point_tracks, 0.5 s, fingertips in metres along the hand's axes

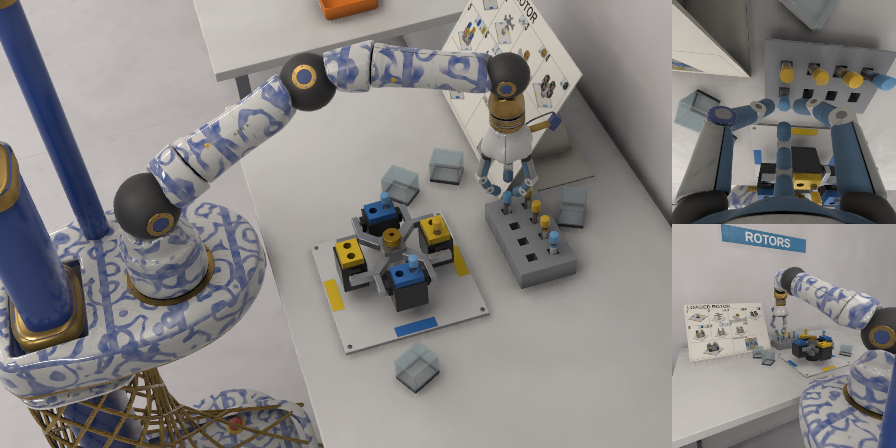R 307 -71 1872, 12 68 73, -18 73 -65, 25, tips 0 -21 146, 18 10 146, -18 10 146. Base. Camera 2358, -11 -68 -73
0: (506.2, 134.2, 1.785)
1: (507.0, 174.8, 1.887)
2: (505.2, 192.7, 1.858)
3 thumb: (0.000, -0.021, 0.146)
4 index: (0.018, 0.010, 0.146)
5 middle: (-0.018, 0.010, 0.146)
base: (0.000, 0.000, 0.000)

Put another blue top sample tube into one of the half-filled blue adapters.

0: (505.7, 143.7, 1.800)
1: (506.9, 184.7, 1.900)
2: (505.5, 198.8, 1.877)
3 thumb: (0.000, -0.015, 0.146)
4 index: (0.013, 0.008, 0.146)
5 middle: (-0.013, 0.007, 0.146)
